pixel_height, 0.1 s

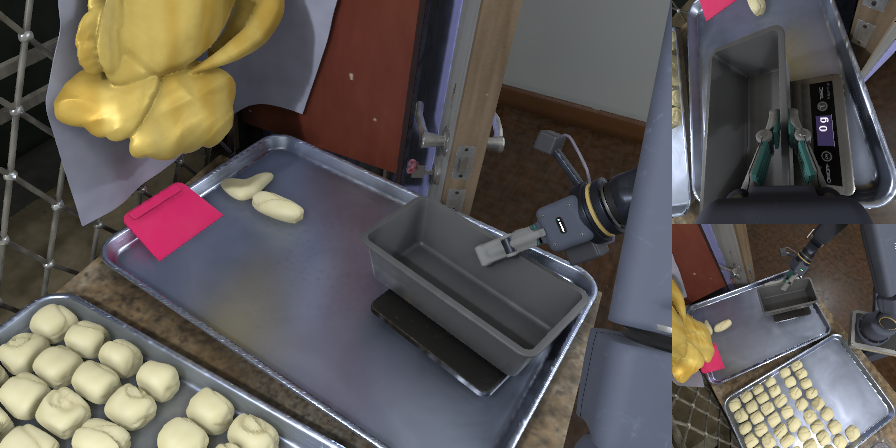R 219 517 549, -62 73 27, 68 33 66, 9. Camera 600, 3 66 75, 100 -5 0

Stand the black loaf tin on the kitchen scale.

R491252080500500500527
